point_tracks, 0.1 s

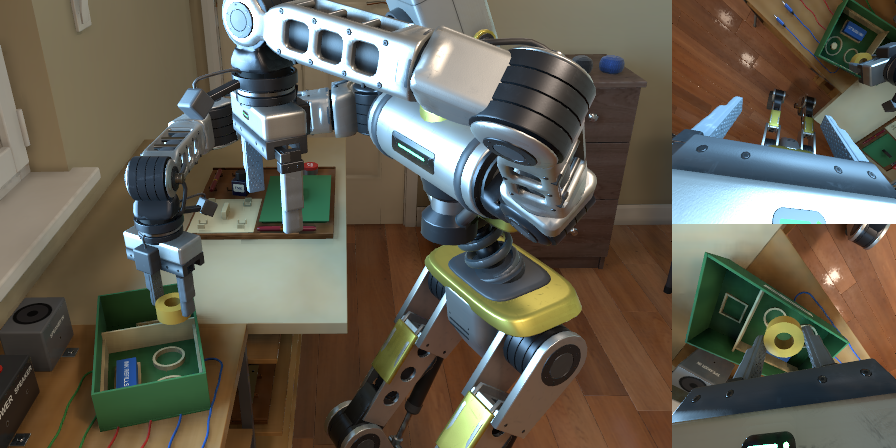R -252 120 1025, 2 88 47, 87 22 -44, 51. L -73 -28 770, 1 89 46, -43 -41 80, 110. Base. Camera 698, -2 -89 -46
0: (160.5, 232.7, 0.969)
1: (154.4, 294.5, 1.041)
2: (189.3, 307.0, 1.010)
10: (265.3, 98.4, 0.715)
11: (253.1, 179.2, 0.822)
12: (293.4, 222.1, 0.718)
base: (0.000, 0.000, 0.000)

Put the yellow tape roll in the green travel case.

0: (153.9, 262.2, 0.937)
1: (150.0, 325.1, 1.007)
2: (180.8, 337.0, 0.980)
10: (265.4, 98.5, 0.715)
11: (253.1, 179.2, 0.822)
12: (293.4, 222.2, 0.718)
